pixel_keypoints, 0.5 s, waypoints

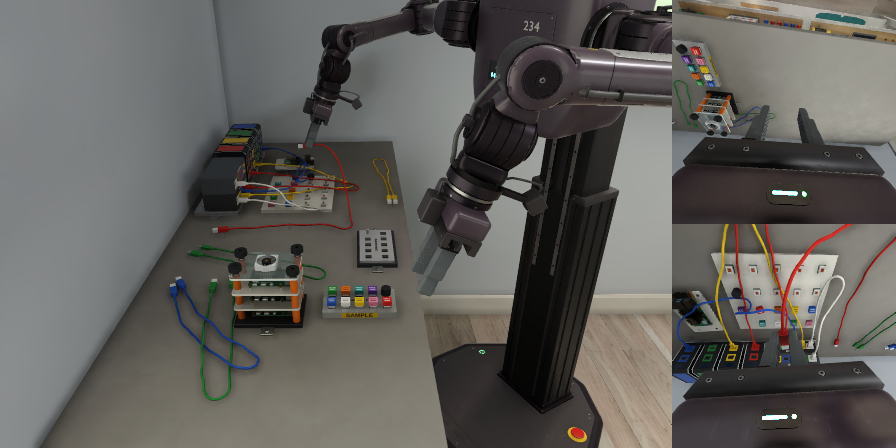R -74 -226 1442, -34 84 42, 6 47 -88, 13. L 118 68 698, -35 83 44, 0 46 -89, 40. Base. Camera 640, -3 -88 -47

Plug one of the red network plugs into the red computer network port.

R466315560452370556453373564 L627462500 B499499500
